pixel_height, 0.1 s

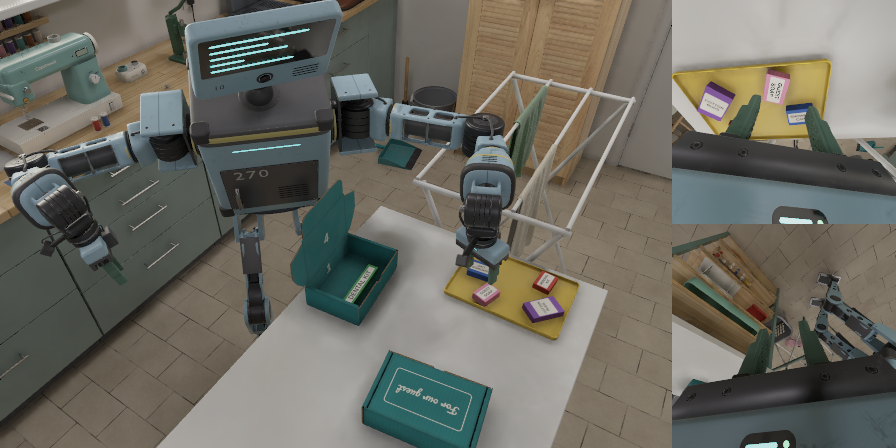R -526 848 827, 24 97 4, -48 8 88, 38. L 307 895 851, 14 98 12, -61 -1 79, 58. Base. Camera 998, -2 66 76, 100 4 0

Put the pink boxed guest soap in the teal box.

R118272150 L487280070500502498500 B500500500
